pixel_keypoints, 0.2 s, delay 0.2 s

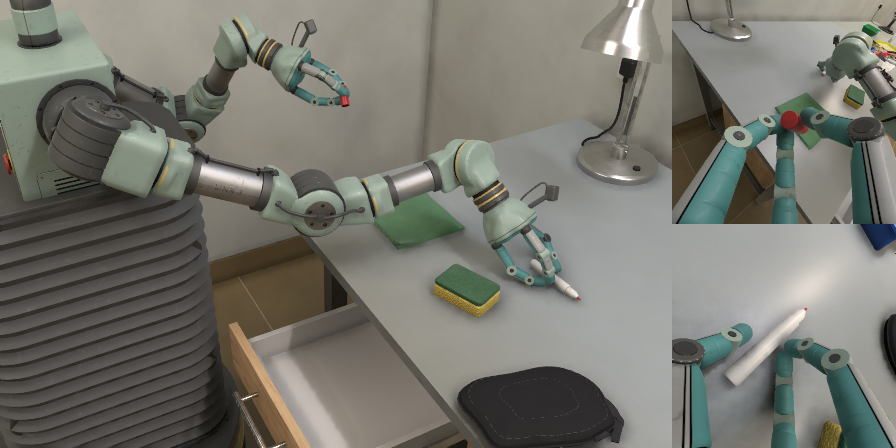R 360 90 1274, 56 83 -3, -60 38 -71, 24, tips 0 -43 147, 8 4 147, -7 4 147. L 9 -258 1477, 86 50 -5, 2 -14 -99, 9, tips 0 26 146, 6 -2 148, -5 -2 147. Camera 1576, 0 -82 -58

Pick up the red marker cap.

R667491500709572495703581506t500507500i496498500m503498500 L453263500504304502503309498t500492497i487506491m513506491
